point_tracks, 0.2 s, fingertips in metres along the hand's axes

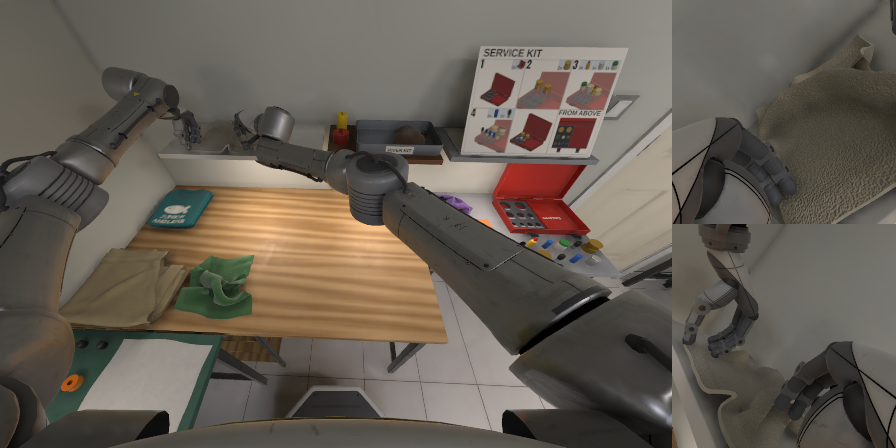R -298 -279 747, -37 26 89, -56 -83 0, 50, tips 13 17 134, 25 84 135, 6 84 135, -11 84 131. L -494 -279 768, -10 64 76, -9 76 -65, 29, tips 15 -28 134, 25 -73 135, 6 -73 135, -11 -74 132. Base. Head 0 48. Camera 737, 0 -67 -75
0: (246.2, 114.6, 0.640)
1: (251.6, 148.1, 0.747)
2: (239.7, 130.7, 0.747)
3 thumb: (0.013, 0.017, 0.134)
4 index: (0.025, 0.084, 0.135)
5 middle: (0.006, 0.084, 0.135)
6 ring: (-0.011, 0.084, 0.131)
10: (175.5, 105.3, 0.677)
11: (187.3, 145.5, 0.753)
12: (194.5, 138.0, 0.784)
13 thumb: (0.015, -0.028, 0.134)
14 index: (0.025, -0.073, 0.135)
15 middle: (0.006, -0.073, 0.135)
16 ring: (-0.011, -0.074, 0.132)
base: (0.000, 0.000, 0.000)
head: (-0.001, 0.839)

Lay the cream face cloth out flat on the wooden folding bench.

0: (246.7, 113.4, 0.631)
1: (253.1, 149.0, 0.738)
2: (239.2, 128.4, 0.739)
3 thumb: (0.012, 0.012, 0.133)
4 index: (0.025, 0.089, 0.135)
5 middle: (0.006, 0.090, 0.135)
6 ring: (-0.011, 0.090, 0.131)
10: (176.4, 106.8, 0.681)
11: (187.8, 146.8, 0.755)
12: (195.2, 139.1, 0.789)
13 thumb: (0.015, -0.027, 0.135)
14 index: (0.025, -0.075, 0.135)
